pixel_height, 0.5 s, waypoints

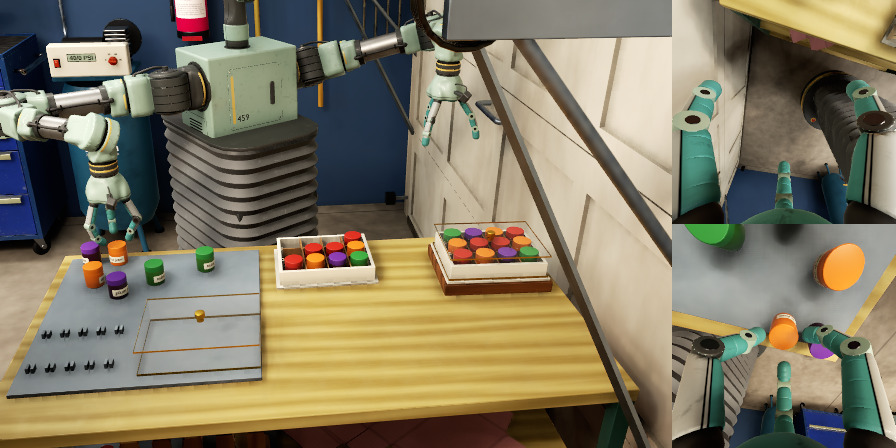R -498 687 1316, 0 100 1, -99 -1 13, 49, tips 0 -32 146, 28 16 146, -28 16 146. L 273 534 1587, 0 100 0, -62 0 -78, 142, tips 0 82 147, 71 -41 147, -71 -41 147. Base. Camera 769, 0 45 89, 100 0 0

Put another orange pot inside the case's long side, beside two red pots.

R116240066499500499501t500501500i499499500m501499500 L442131235 B500500500
